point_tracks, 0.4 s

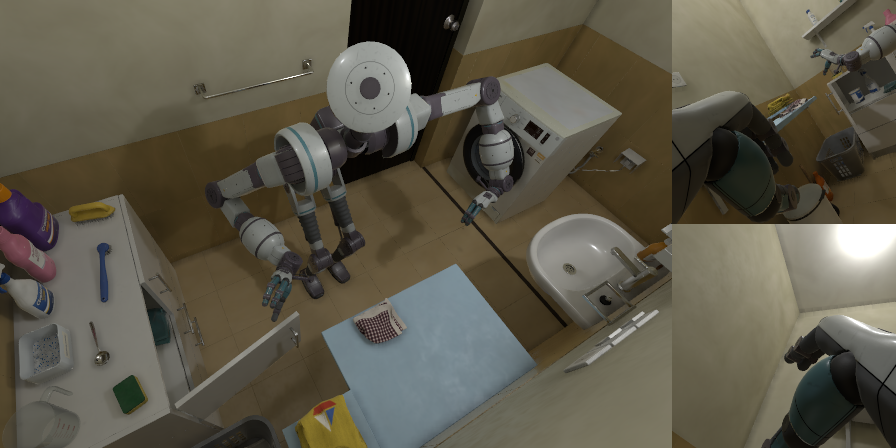R -206 280 1123, -24 81 -54, 7 -54 -84, 119, tips 22 -14 152, 30 128 154, 5 130 155. L 618 -19 1636, -49 81 33, 45 -9 89, 24, tips 21 -36 153, 30 -80 154, 6 -81 154. Base. Camera 2055, 6 -57 -82
0: (283.7, 276.2, 1.189)
1: (273.7, 315.7, 1.182)
2: (270.0, 301.3, 1.065)
3: (0.022, -0.014, 0.152)
4: (0.030, 0.128, 0.154)
5: (0.005, 0.130, 0.155)
10: (481.0, 197.9, 1.597)
11: (465.7, 218.6, 1.656)
12: (464.6, 219.3, 1.617)
13: (0.021, -0.036, 0.153)
14: (0.030, -0.080, 0.154)
15: (0.006, -0.081, 0.154)
base: (0.000, 0.000, 0.000)

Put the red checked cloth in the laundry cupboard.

0: (303.5, 272.4, 1.208)
1: (301.9, 312.5, 1.200)
2: (301.5, 297.8, 1.084)
4: (0.030, 0.129, 0.154)
5: (0.006, 0.131, 0.155)
14: (0.030, -0.081, 0.154)
